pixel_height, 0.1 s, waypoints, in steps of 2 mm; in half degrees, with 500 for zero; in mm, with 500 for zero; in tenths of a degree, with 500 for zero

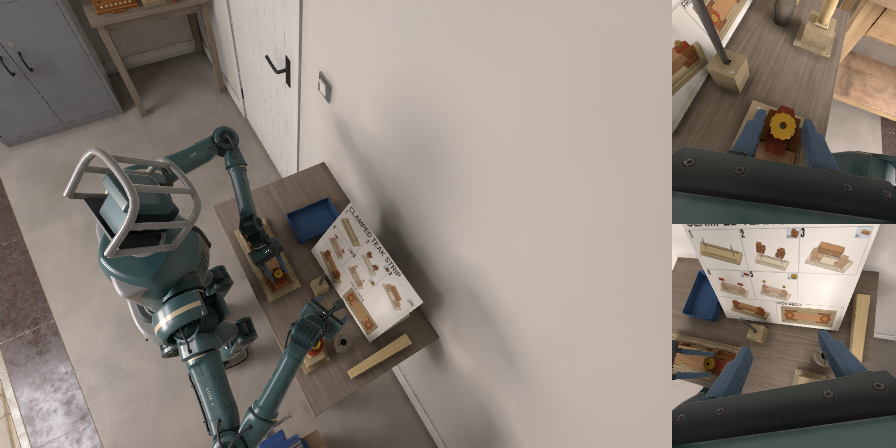R 99 1089 280, 37 79 49, 79 1 -61, 82. L -78 1278 453, 44 71 -55, -78 1 -62, 45. Base. Camera 2189, 9 88 46, 99 -10 0

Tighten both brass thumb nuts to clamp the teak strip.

R331308550500500500500 L277272456500500500504 B499500500
